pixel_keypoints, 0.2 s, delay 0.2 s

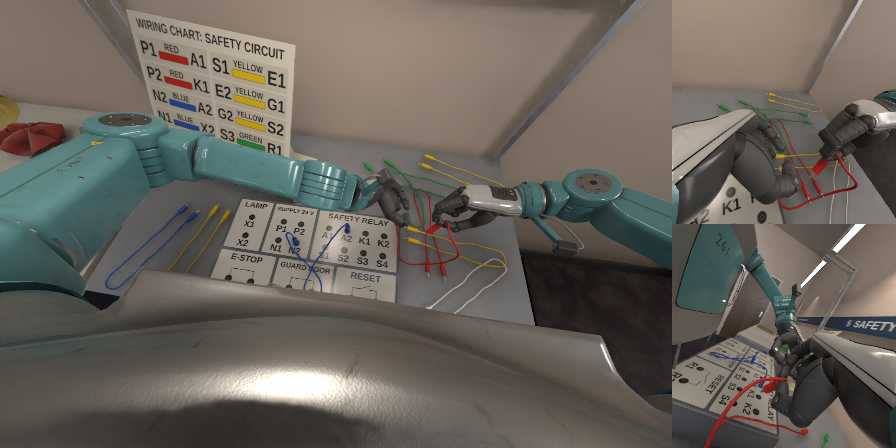R 208 -1 461, -57 45 69, -80 -52 -32, 0, tips 16 36 106, 21 54 109, 7 45 63. L 154 -18 474, 73 60 34, -24 68 -70, 9, tips 18 -30 107, 18 -64 108, 6 -43 74. Base. Camera 1424, 0 -44 -90

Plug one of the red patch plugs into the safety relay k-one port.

R623451516579499541572491549t502510494i500489493m500500500 L523393504548468538551459524t500501499i500500500m500500500 B500500500
